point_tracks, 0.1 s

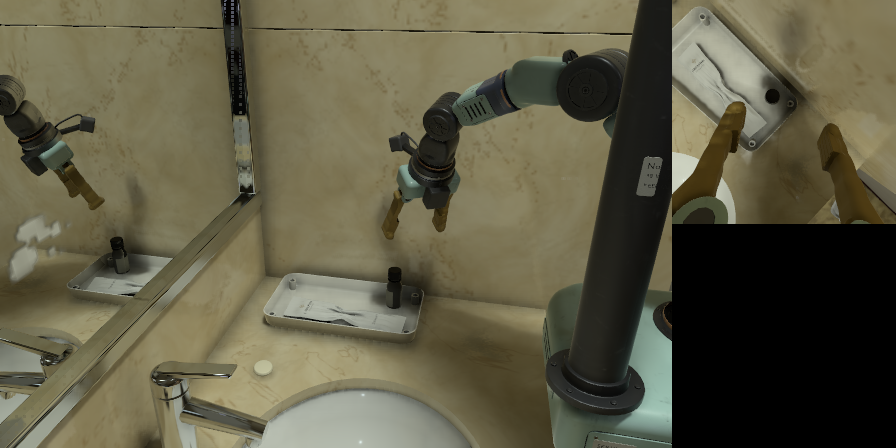R 130 1 948, -10 66 74, 96 -13 25, 75. Camera 594, -2 -90 -43
0: (429.4, 170.9, 0.858)
1: (386.6, 227.5, 0.936)
2: (439.6, 219.8, 0.959)

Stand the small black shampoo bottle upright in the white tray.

done
